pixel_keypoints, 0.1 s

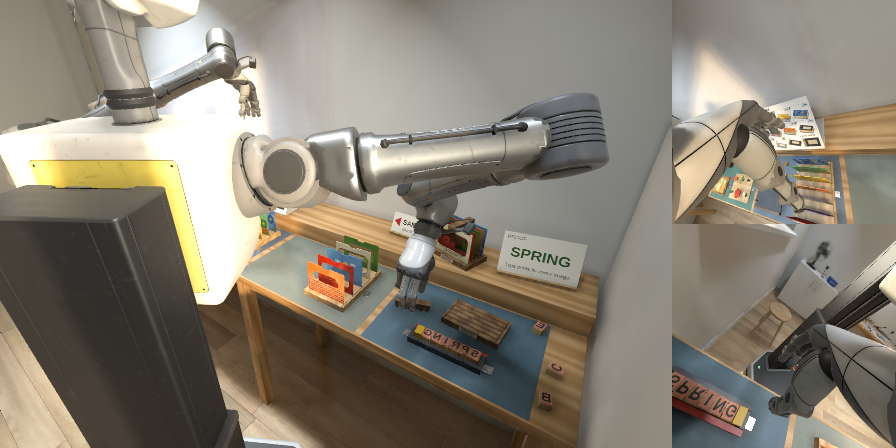R 194 175 810, 3 89 45, -62 38 -69, 57, tips 13 14 134, 26 88 135, 7 87 135, -11 44 71. L -287 -362 1122, 3 89 45, -11 45 -88, 104, tips 9 10 133, 25 -112 135, 6 -113 135, -11 -113 131. Base. Camera 701, -3 -89 -45

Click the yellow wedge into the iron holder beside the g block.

done
